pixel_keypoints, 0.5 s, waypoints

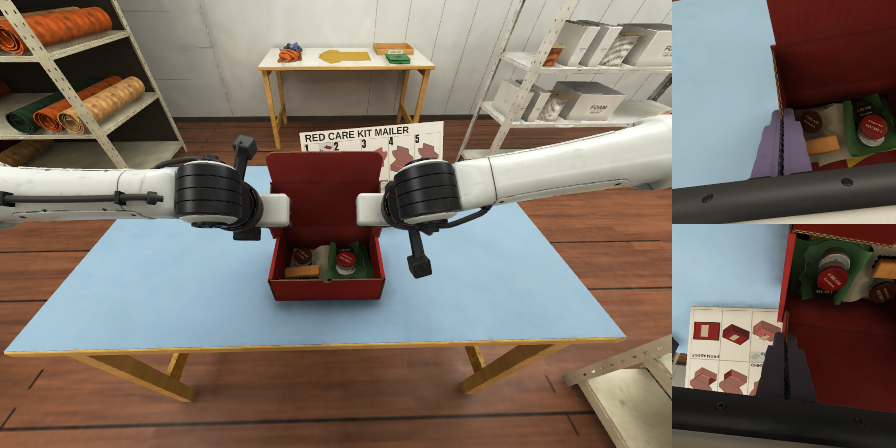R 96 -5 525, -1 11 99, -100 1 -1, 2. L -139 -4 523, -1 11 99, 100 -1 1, 2. Base. Head 0 46. Camera 567, 0 -70 -72

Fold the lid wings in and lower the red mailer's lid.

R549489498546499497533497501 L425491499445498501431500498 B500500500 E499500
